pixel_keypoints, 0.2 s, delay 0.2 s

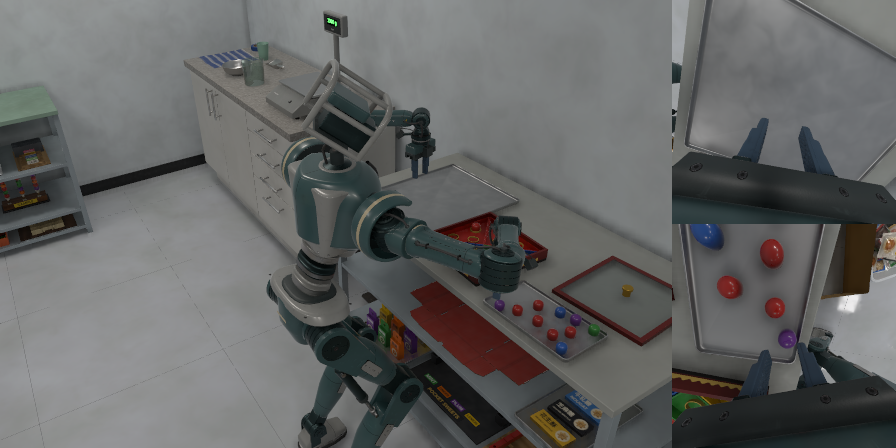R 461 187 1690, 5 85 52, -59 44 -67, 36. L 305 -186 2181, 5 85 52, 75 -38 54, 43. Base. Camera 1118, -5 -85 -52

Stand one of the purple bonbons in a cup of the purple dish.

R666549497666594497658610497 L583376500 B500500500
